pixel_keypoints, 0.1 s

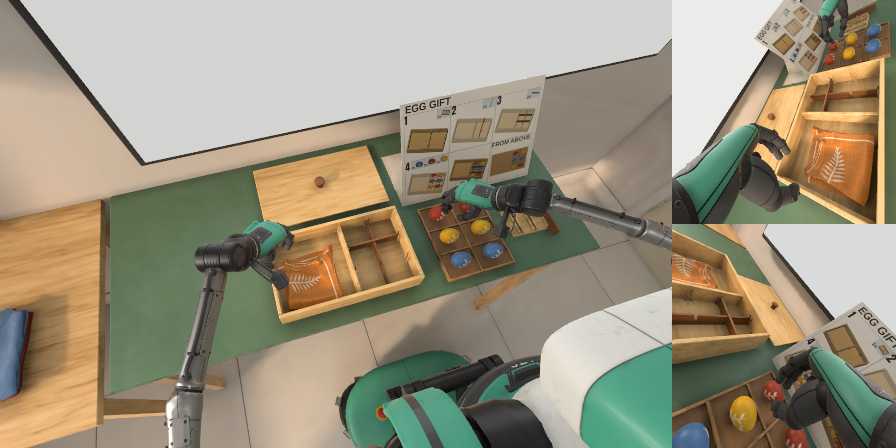R 313 -30 921, -8 39 92, -78 -59 19, 22, tips 15 28 124, 24 66 125, 7 65 125, -10 40 66, -21 40 59. L -132 70 791, -1 46 89, -46 78 -41, 42, tips 15 -18 124, 24 -75 125, 7 -75 125, -10 -40 66, -21 -39 60. Base. Camera 909, 1 -46 -89

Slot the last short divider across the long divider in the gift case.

R658440510643482509627469507t500500500i500500500r500500500l499500499 L433510500433564498449526502t500500500r500500500l500500500
